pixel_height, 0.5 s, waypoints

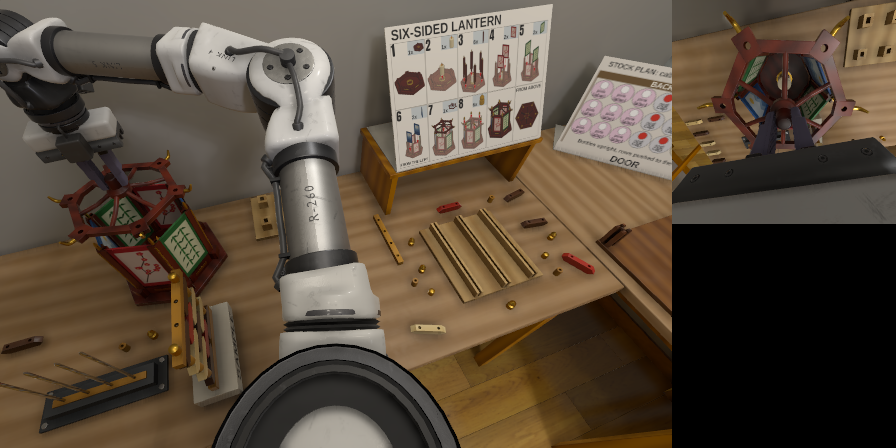R -401 393 407, 0 100 0, 93 0 37, 21. Base. Head 0 52. Camera 680, 0 79 62, 100 0 0

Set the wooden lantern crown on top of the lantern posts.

R115183277500500500479 B500500500 E500499
